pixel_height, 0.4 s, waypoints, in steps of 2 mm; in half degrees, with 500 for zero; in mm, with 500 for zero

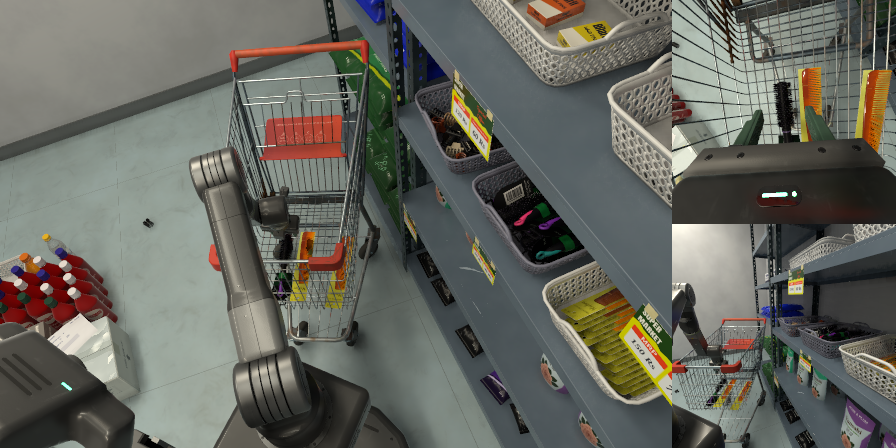R -354 1303 915, -12 94 33, 98 15 -8, 60. Camera 1920, -12 81 58, 99 14 0

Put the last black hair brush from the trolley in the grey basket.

R284249255499496499500
